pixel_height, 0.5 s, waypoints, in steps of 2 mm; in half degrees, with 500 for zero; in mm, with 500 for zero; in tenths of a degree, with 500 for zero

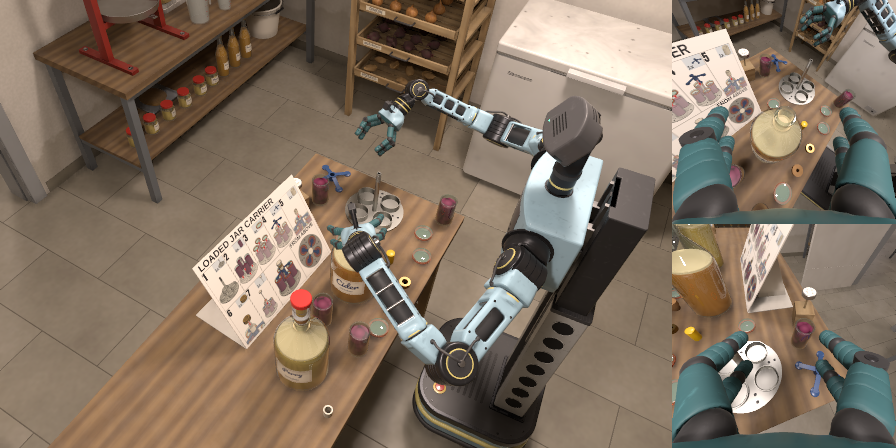R 155 1201 1382, -65 57 -51, -66 -9 74, 74, tips 19 -45 131, 19 45 132, -19 45 132, -19 -45 132. L 96 1099 925, 1 60 80, 97 -20 14, 112, tips 19 66 131, 19 -66 131, -19 -66 131, -19 66 131. Base. Camera 2198, 3 76 65, 100 -4 0

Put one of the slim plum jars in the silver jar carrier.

R336168451490568497501t500500500i500500500m500500500r500500500 L356229550500500500500
